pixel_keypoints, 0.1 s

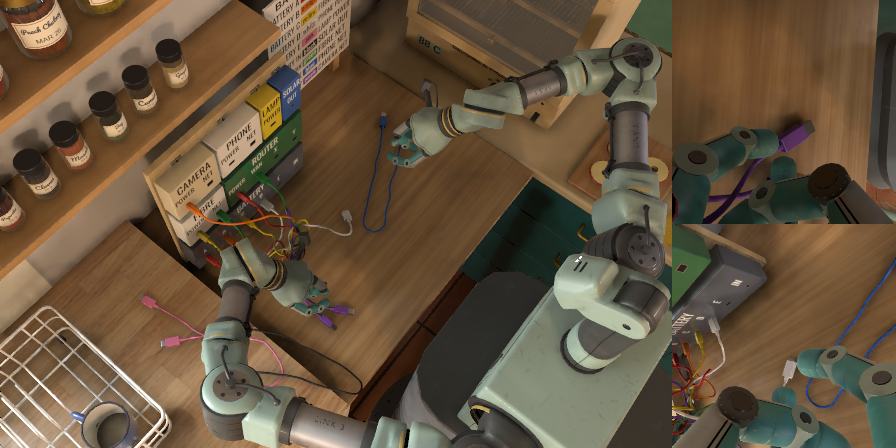R 116 -162 1365, -64 20 74, 73 47 51, 28, tips 0 29 102, 17 9 147, -16 9 147. L -21 148 1363, 62 32 72, 78 -32 -54, 20, tips 0 -28 100, 11 -7 147, -11 -7 147. Base. Camera 1333, 2 -45 -89

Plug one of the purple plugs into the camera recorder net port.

R598356500546372499563393501t500500500i500500500m500500500 L446582496495600495477609497t500500500i500500500m500500500 B500500500
